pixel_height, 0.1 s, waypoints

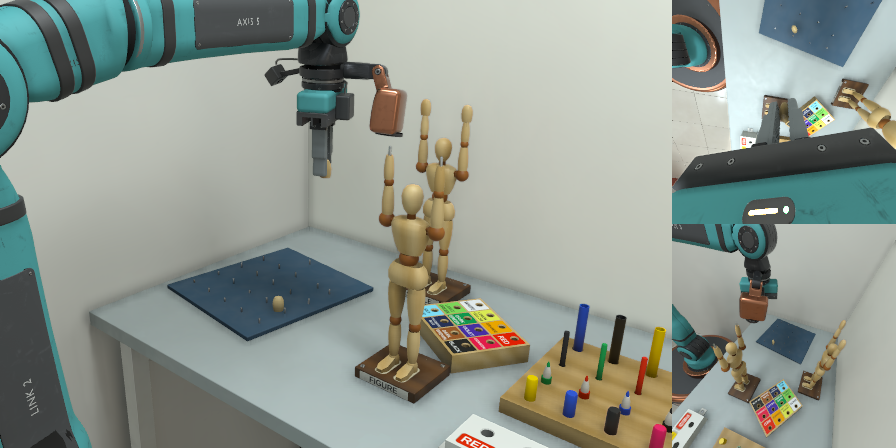R -17 276 1009, 0 100 1, 27 -1 96, 13. Camera 577, 1 34 94, 100 -2 0

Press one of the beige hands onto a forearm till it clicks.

R357136359499536500487
